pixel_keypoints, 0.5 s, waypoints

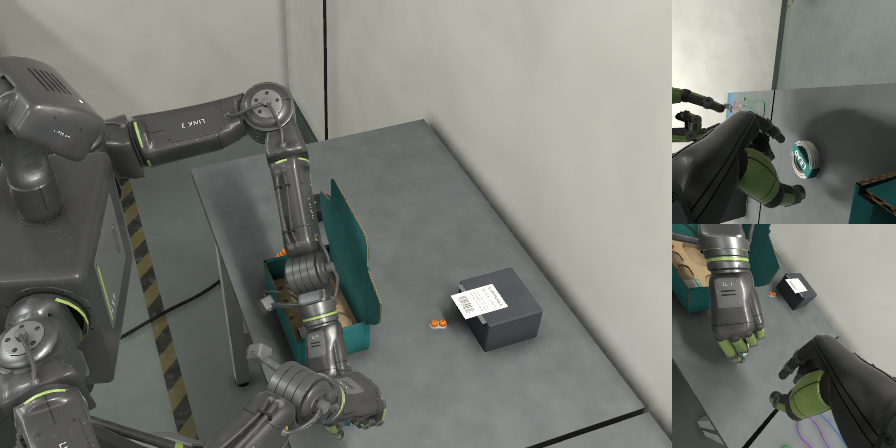R 17 300 1209, 0 74 67, 71 -48 52, 9, tips 15 30 125, 15 64 125, 6 44 74, -10 40 66, -21 39 60. L 17 293 1353, 52 72 46, 26 -65 72, 43, tips 15 -7 125, 15 -86 125, 6 -44 74, -10 -40 66, -21 -39 60. Base. Camera 1165, 0 -74 -67

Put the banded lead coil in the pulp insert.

R510723500502807499518787501t500499500i500500500m500500500r500500500l500500500 L471701509512747508504789511t500500500i500500500m500500499r500500500l500500500 B500500500
